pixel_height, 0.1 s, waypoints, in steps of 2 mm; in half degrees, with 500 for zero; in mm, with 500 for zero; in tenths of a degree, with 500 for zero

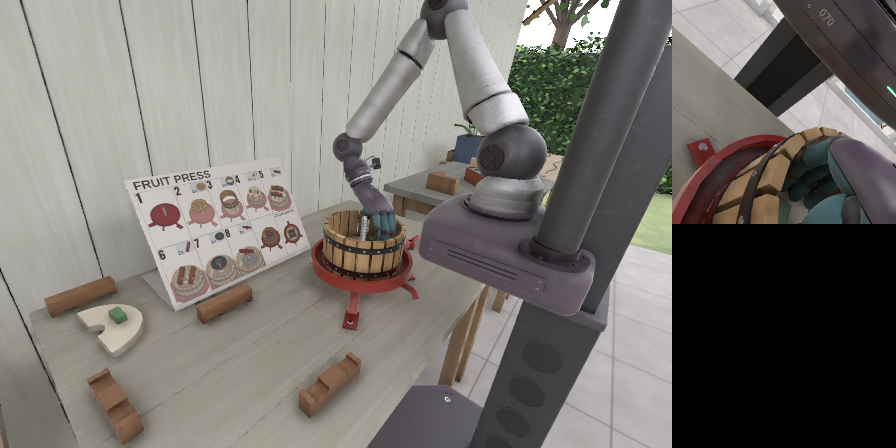R 119 346 709, -6 100 -7, 75 0 -66, 45, tips 15 17 124, 21 77 125, 4 77 126, -12 77 121, -28 78 109. Base. Camera 1233, 2 41 91, 100 -6 0

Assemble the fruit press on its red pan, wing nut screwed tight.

R377208482500499501501i500500500m500500500r500500500l500500500 B500500500
